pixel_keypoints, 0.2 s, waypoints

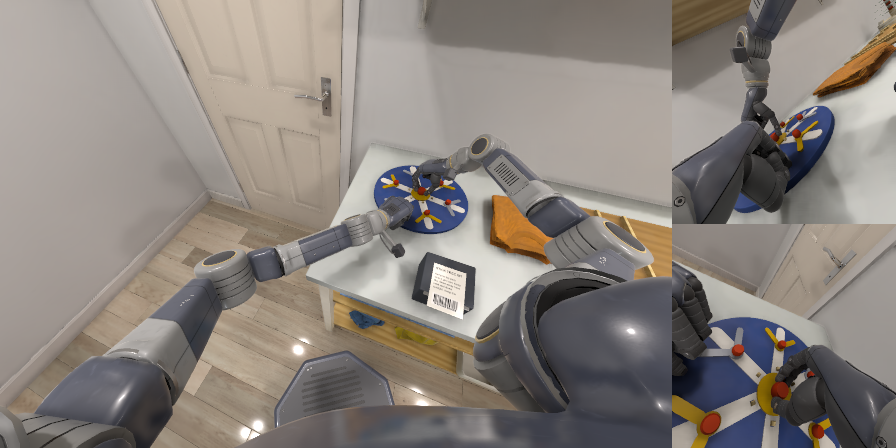R 297 -119 772, 1 61 80, -65 -60 46, 19, tips 15 29 124, 24 63 125, 7 64 125, -10 40 60, -21 40 54. L 220 -15 715, 42 22 88, -64 76 11, 0, tips 21 -44 80, 17 -51 125, 6 -43 74, -10 -40 66, -22 -38 60. Base. Head -12 53. Camera 584, 0 -60 -80

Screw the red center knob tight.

R596404501586451503582444498t501513496i499493498m500493497r500500499l500500499 L561477504565496503570489503t500500500i500497500m500500500r500499500l500500501
